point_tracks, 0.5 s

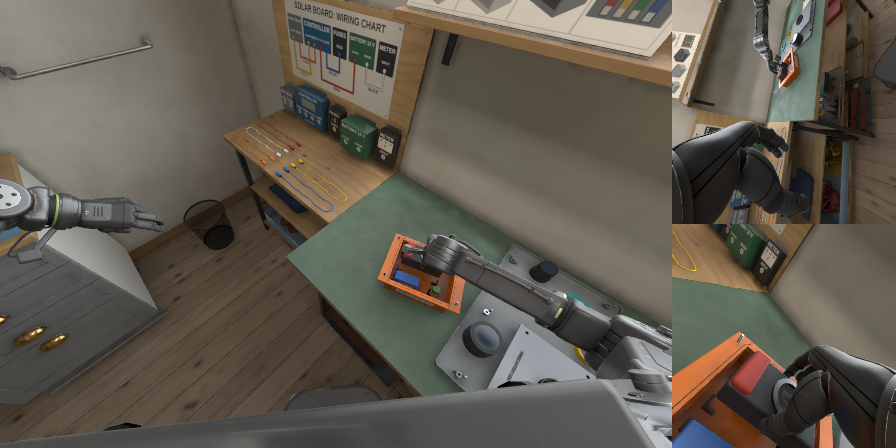R 261 94 716, -2 58 81, 44 -72 53, 36, tips 13 6 106, 13 71 106, 6 38 53, -9 36 47, -18 35 43. L -438 9 554, -7 22 97, -98 14 -10, 56, tips 13 -5 105, 20 -74 106, 5 -74 106, -8 -34 55, -18 -33 50. Base. Head -5 52. Camera 1535, 0 -61 -79
0: (439.4, 232.5, 0.618)
1: (421.9, 262.8, 0.701)
2: (426.6, 247.7, 0.731)
3: (0.013, 0.006, 0.106)
4: (0.013, 0.071, 0.106)
5: (0.006, 0.038, 0.053)
6: (-0.009, 0.036, 0.047)
7: (-0.018, 0.035, 0.043)
10: (94.2, 213.1, 0.437)
11: (123.2, 229.4, 0.550)
12: (159.0, 224.7, 0.558)
13: (0.013, -0.005, 0.105)
14: (0.020, -0.074, 0.106)
15: (0.005, -0.074, 0.106)
16: (-0.008, -0.034, 0.055)
17: (-0.018, -0.033, 0.050)
base: (0.000, 0.000, 0.000)
head: (-0.088, 0.911)

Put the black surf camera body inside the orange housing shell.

0: (437.0, 237.2, 0.633)
1: (420.8, 264.2, 0.720)
2: (424.3, 253.3, 0.741)
3: (0.014, 0.028, 0.103)
4: (0.014, 0.049, 0.103)
10: (93.9, 213.3, 0.437)
11: (122.9, 229.5, 0.549)
12: (158.9, 224.7, 0.557)
